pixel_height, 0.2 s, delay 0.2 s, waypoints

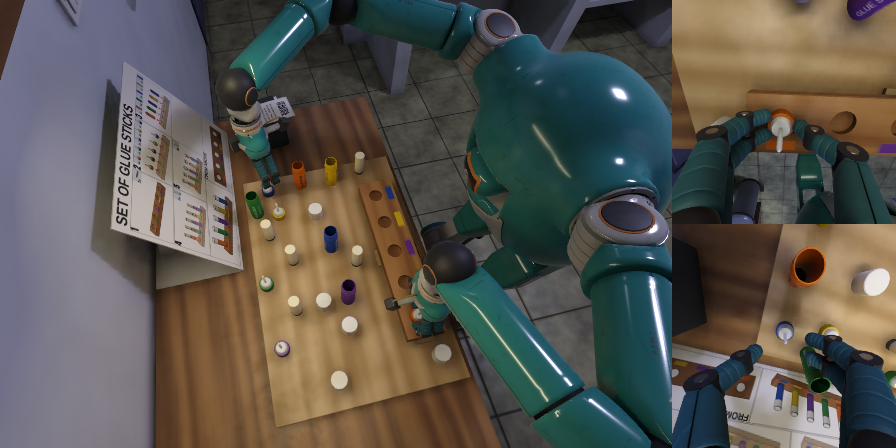R -180 688 525, 1 100 -1, 54 -1 -84, 47, tips 0 -33 145, 12 31 147, -12 31 147. L 153 728 206, -1 100 0, -22 0 98, 22, tips 0 18 145, 12 -21 147, -12 -21 146. Base. Camera 780, -1 87 49, 100 1 0

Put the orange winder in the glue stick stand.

R264181051499501500492t500505500i500495500m500495500 L418311052500500499501t500502500i500499500m500499500 B500499500
